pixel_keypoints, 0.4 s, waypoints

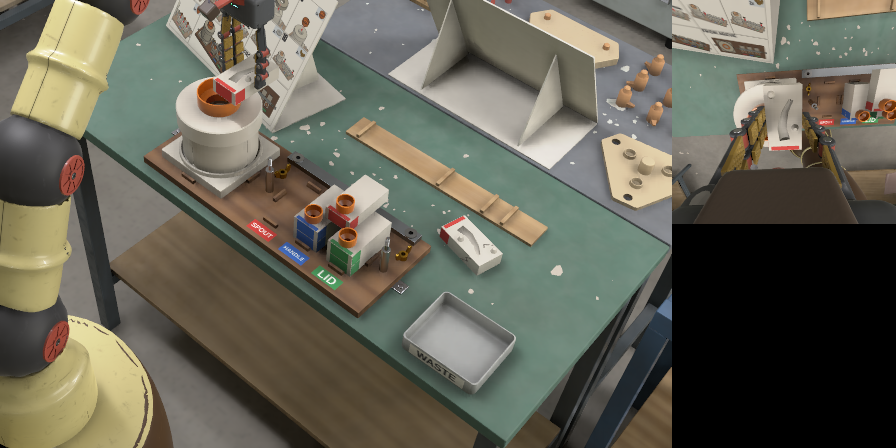R -160 -276 1687, -7 65 75, 74 54 -40, 55. Camera 1316, 6 -66 -75

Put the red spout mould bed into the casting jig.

R457310494442373493469400495
